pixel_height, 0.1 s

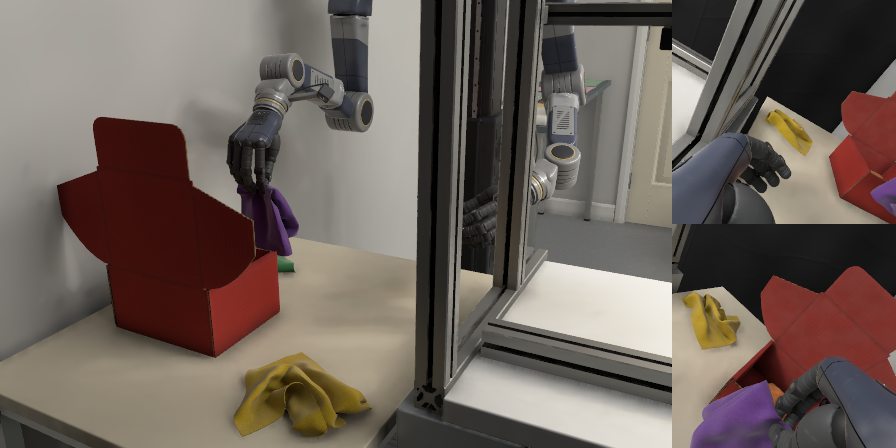R -144 346 1168, -6 98 -17, -34 -18 -92, 0, tips 16 40 123, 21 55 125, 4 54 125, -13 50 122, -28 51 109. L 204 404 1131, -92 38 9, 9 0 100, 50, tips 15 -14 124, 21 -79 125, 4 -79 125, -13 -80 122, -28 -81 110. Base. Camera 549, -1 34 94, 100 3 0

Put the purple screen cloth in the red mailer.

R253186202500500500500t500506498i499494498m500499500r500501500l500500500 L456218145500500500501t500500500i500500500m500500500r500500500l500500500 B500500500
